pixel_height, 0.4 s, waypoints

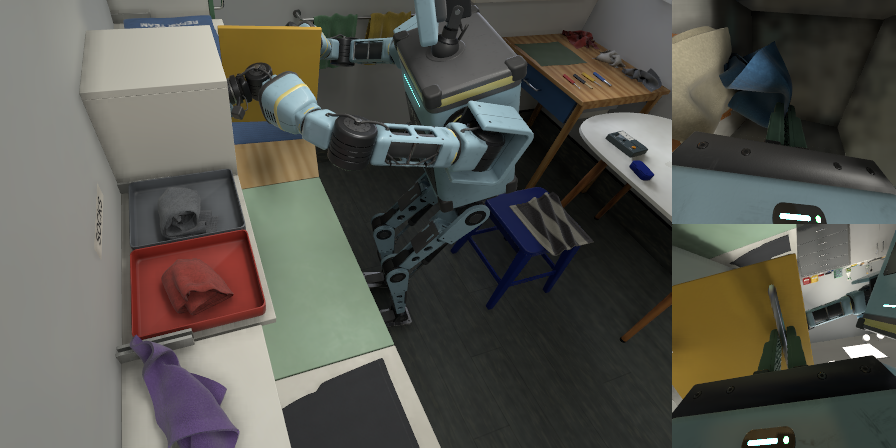R -39 622 1084, 25 19 -95, 97 0 25, 10. L -328 587 863, -92 23 -31, -25 -97 5, 3. Base. Camera 1012, 7 75 66, 100 -10 0

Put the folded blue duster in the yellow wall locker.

R301082391500501500490 L187109413504499490497 B500500500
